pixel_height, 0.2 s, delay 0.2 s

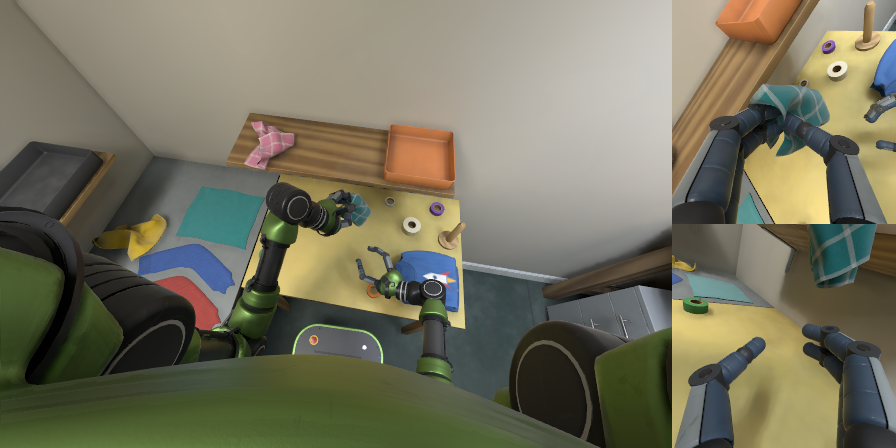R 101 808 294, -60 6 80, 70 -45 56, 41, tips 0 -29 145, 12 28 146, -12 28 146. L 34 618 380, 48 56 67, 35 58 -74, 0, tips 0 6 141, 12 -9 145, -12 -6 144. Base. Camera 957, 0 89 46, 100 0 0

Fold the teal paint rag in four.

R365255148488502514501t500500500i500500500m500500500 L344208312514523522500t500486493i500515493m500512495 B500500500
